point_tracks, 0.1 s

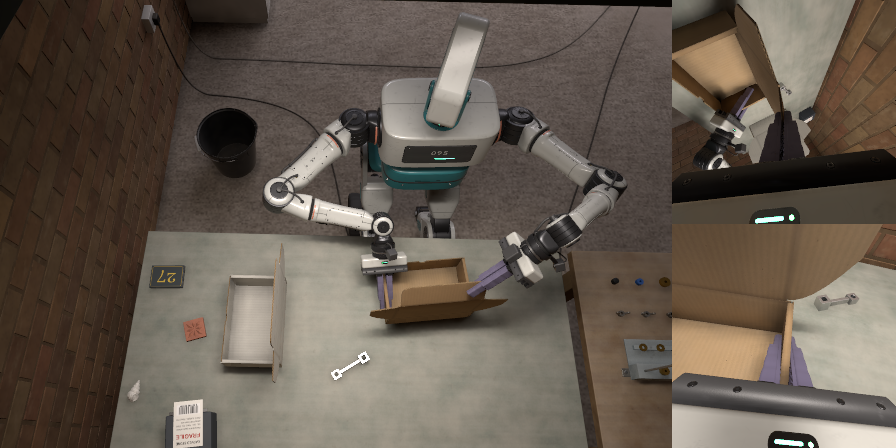R 147 249 1513, 7 96 26, -100 8 -4, 9. L 342 165 1284, -68 57 45, 10 68 -72, 2. Base. Camera 1518, 1 -39 -92
0: (383.1, 269.2, 1.483)
1: (389.8, 307.1, 1.514)
2: (380.0, 308.0, 1.513)
10: (511.8, 263.1, 1.230)
11: (473.0, 292.5, 1.276)
12: (470.4, 285.5, 1.292)
base: (0.000, 0.000, 0.000)

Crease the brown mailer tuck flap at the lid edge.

0: (382.2, 270.0, 1.494)
1: (388.1, 308.2, 1.521)
2: (381.4, 308.9, 1.520)
10: (502.6, 256.7, 1.266)
11: (468.1, 290.9, 1.292)
12: (465.6, 286.3, 1.310)
